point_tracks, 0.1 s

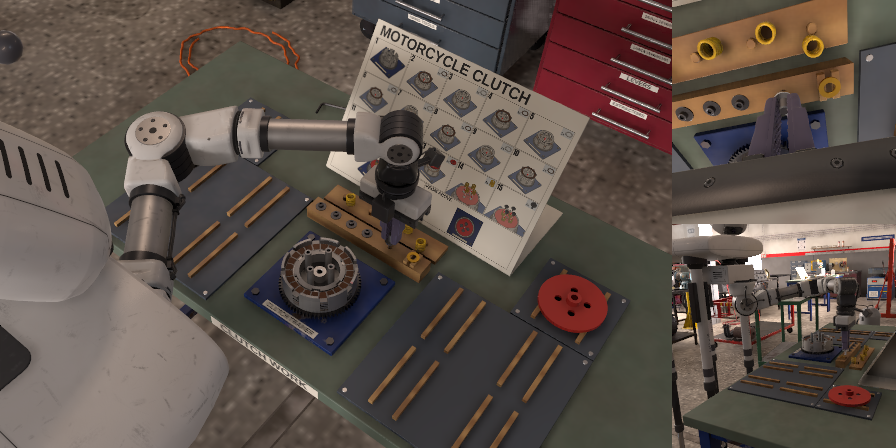R 96 17 1265, 0 65 76, 79 46 -39, 9. Base. Camera 1026, 0 -65 -76
0: (395.2, 184.8, 1.174)
1: (383.7, 229.1, 1.270)
2: (397.5, 236.9, 1.259)
base: (0.000, 0.000, 0.000)

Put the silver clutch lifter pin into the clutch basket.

0: (396.6, 170.7, 1.149)
1: (386.9, 218.1, 1.244)
2: (396.6, 223.5, 1.236)
